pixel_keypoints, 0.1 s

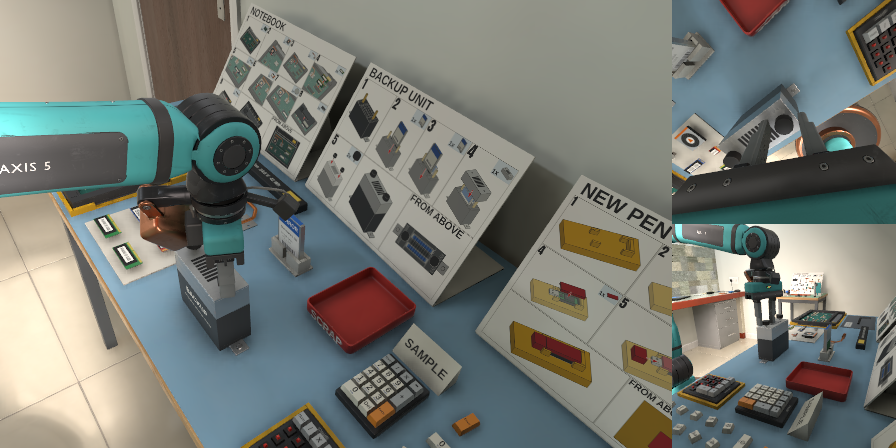R -156 75 711, -8 77 63, 24 63 -74, 38. Camera 651, 8 -77 -63

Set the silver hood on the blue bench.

R383462486388540494388591481
